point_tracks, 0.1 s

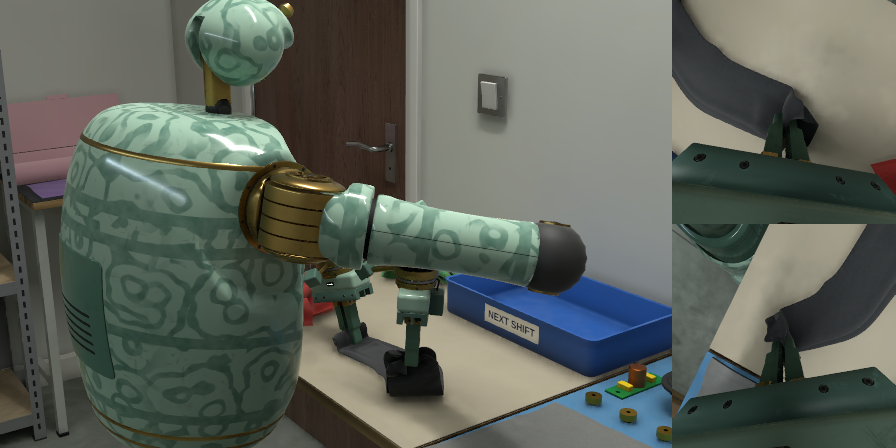R 121 211 1466, -3 97 25, 15 -25 96, 5. L 31 206 1686, 23 97 8, -71 11 70, 6. Base. Camera 1491, -2 -96 -28
0: (414.7, 283.8, 1.435)
1: (410.4, 358.7, 1.454)
2: (411.5, 352.6, 1.478)
10: (336.5, 272.5, 1.676)
11: (346.6, 336.1, 1.695)
12: (356.9, 335.7, 1.677)
base: (0.000, 0.000, 0.000)

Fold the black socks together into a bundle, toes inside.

0: (412.1, 273.5, 1.473)
1: (408.9, 346.6, 1.491)
2: (409.8, 342.3, 1.511)
10: (327.8, 273.8, 1.694)
11: (346.3, 336.8, 1.697)
12: (356.1, 333.8, 1.678)
